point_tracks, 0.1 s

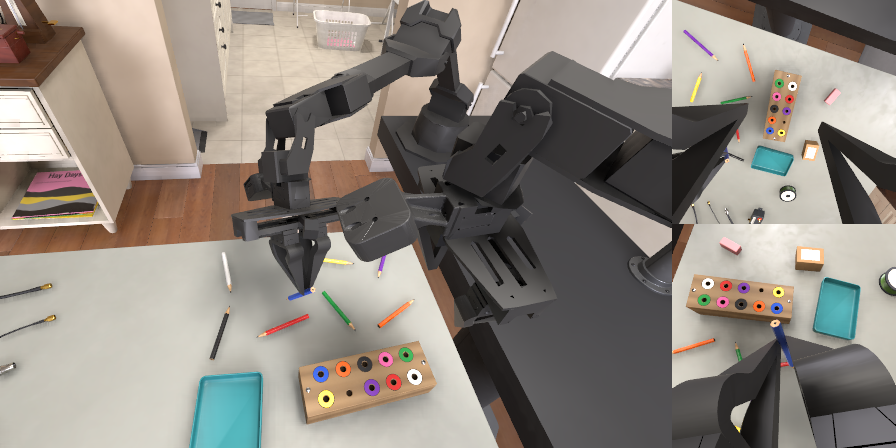R -43 78 434, 5 97 24, -80 18 -57, 6. L 111 67 341, -3 68 73, 21 72 -66, 66. Camera 1315, 10 -68 -73
0: (294.6, 191.2, 0.405)
1: (310.3, 280.2, 0.441)
2: (292.8, 286.0, 0.426)
10: (486.4, 203.5, 0.254)
11: (463.3, 327.8, 0.313)
12: (427.5, 255.6, 0.370)

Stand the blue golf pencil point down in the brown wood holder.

0: (296.2, 198.0, 0.406)
1: (313.1, 290.4, 0.429)
2: (298.9, 294.5, 0.419)
10: (486.3, 203.0, 0.254)
11: (463.3, 327.6, 0.313)
12: (427.6, 255.4, 0.370)
